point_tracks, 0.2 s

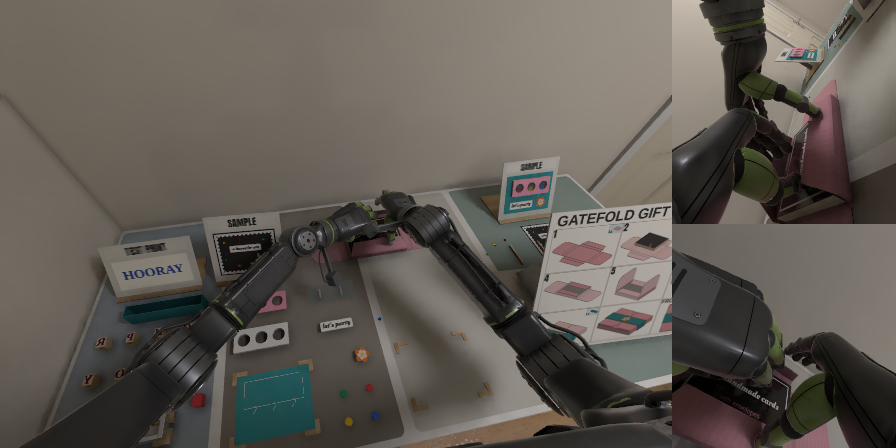R 129 -7 760, -6 42 91, -17 -90 40, 96, tips 15 -11 123, 21 106 124, 4 106 125, -13 106 121, -27 101 104. L 73 15 760, 29 11 95, -82 54 19, 25, tips 17 -27 124, 21 -67 125, 4 -67 125, -12 -68 122, -27 -69 109. Base. Head -7 49. Camera 1424, 0 -65 -76
0: (394.9, 197.9, 0.651)
1: (389.1, 240.6, 0.737)
2: (378.7, 201.2, 0.783)
3: (0.015, -0.011, 0.123)
4: (0.021, 0.106, 0.124)
5: (0.004, 0.106, 0.125)
6: (-0.013, 0.106, 0.121)
7: (-0.027, 0.101, 0.104)
10: (351.8, 223.7, 0.646)
11: (355.3, 233.1, 0.764)
12: (369.7, 224.0, 0.756)
13: (0.017, -0.027, 0.124)
14: (0.021, -0.067, 0.125)
15: (0.004, -0.067, 0.125)
16: (-0.012, -0.068, 0.122)
17: (-0.027, -0.069, 0.109)
base: (0.000, 0.000, 0.000)
head: (-0.122, 0.859)

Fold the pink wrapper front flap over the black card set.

0: (394.4, 197.1, 0.654)
1: (388.7, 240.1, 0.739)
2: (378.3, 201.0, 0.786)
3: (0.014, -0.011, 0.122)
4: (0.021, 0.107, 0.124)
5: (0.004, 0.107, 0.125)
6: (-0.013, 0.107, 0.121)
7: (-0.028, 0.105, 0.102)
10: (350.4, 228.0, 0.657)
11: (350.5, 239.4, 0.777)
12: (371.8, 226.0, 0.765)
13: (0.018, -0.005, 0.126)
16: (-0.012, -0.068, 0.121)
